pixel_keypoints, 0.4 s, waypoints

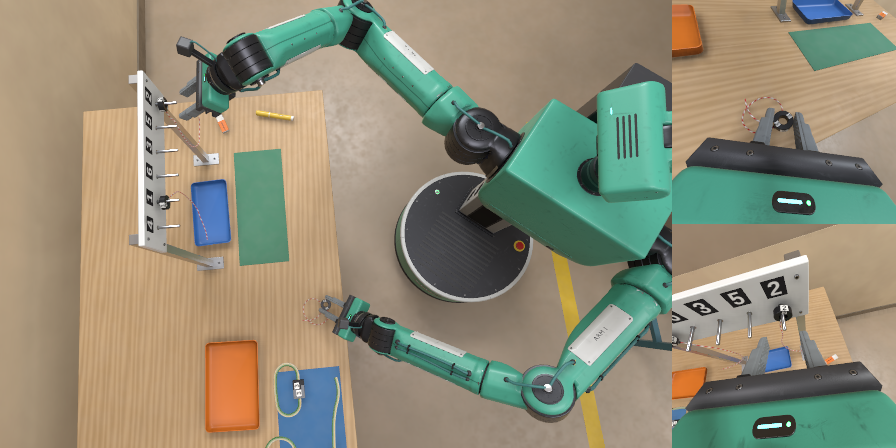R -321 -258 897, -76 21 61, -7 -97 25, 46. L -26 230 1187, -71 -24 67, 44 -89 14, 29. Camera 1261, 0 -19 -98

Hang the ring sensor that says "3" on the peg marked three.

R437356563407426535396390538 L518660417491608409484626423
